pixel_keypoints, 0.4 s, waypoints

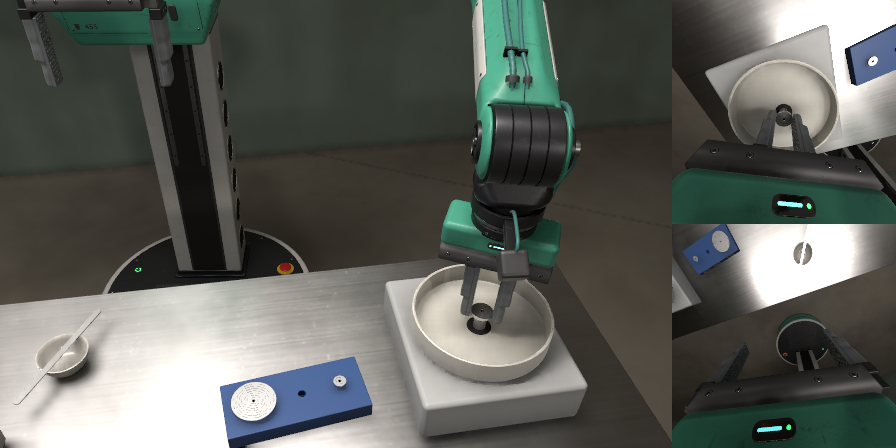R -243 -162 646, 0 78 62, -100 1 -1, 110. L 164 92 672, -1 78 62, -94 -22 26, 24. Camera 589, 0 -78 -62

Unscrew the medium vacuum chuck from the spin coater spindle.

R245117500335273500214274500 L666496500620610503673631497
